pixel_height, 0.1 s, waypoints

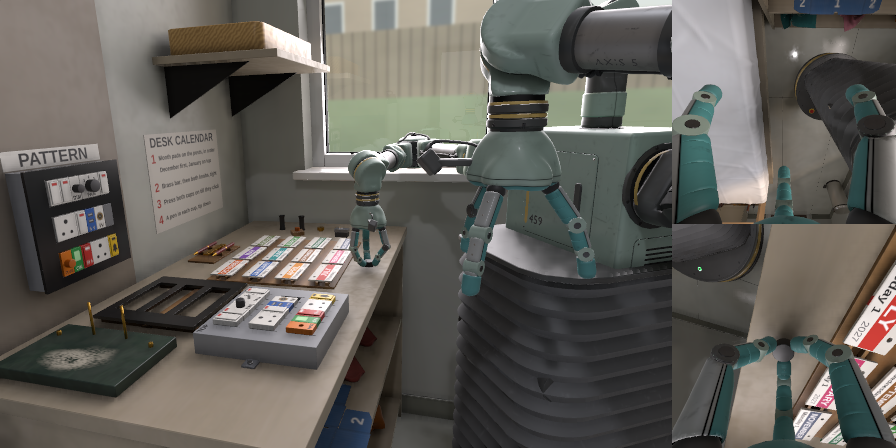R 75 371 1078, 1 100 0, -89 1 45, 21, tips 0 -18 146, 15 8 147, -17 10 146. L 191 170 473, 0 100 0, -26 0 97, 142, tips 0 82 147, 71 -41 147, -71 -41 147. Base. Camera 398, -1 24 97, 100 3 0

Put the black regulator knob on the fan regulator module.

R359242080500499500485t500507497i489494494m510494495 L506261228500500500500 B500500500
